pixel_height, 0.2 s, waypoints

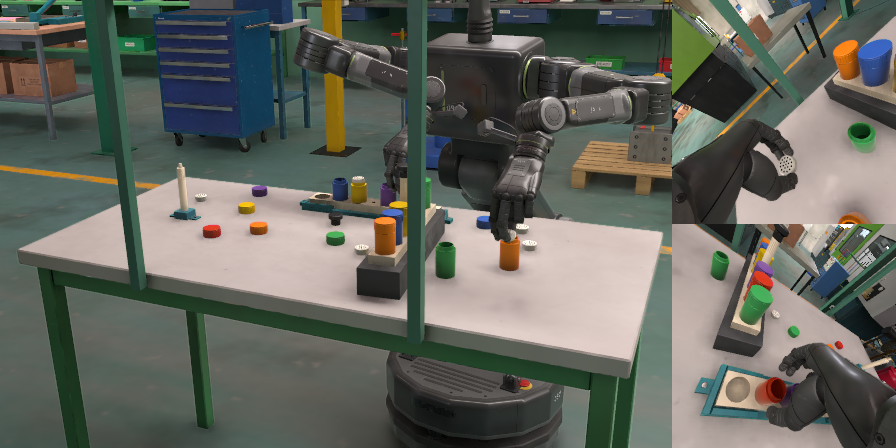R 151 548 1800, -1 100 0, -69 -1 -72, 55, tips 15 12 124, 24 81 125, 6 82 126, -10 41 62, -21 39 57. L 300 518 1381, 0 100 0, 55 0 83, 23, tips 15 -25 124, 25 -62 126, 6 -64 125, -10 -41 56, -22 -41 51. Base. Camera 632, -1 34 94, 100 3 0

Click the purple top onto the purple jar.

R400174103500506499501t500500500i500500500m500500500r500500501l500500502 L493207147500500500485t502479495i498511497m499508497r499498499l500500500 B500500500
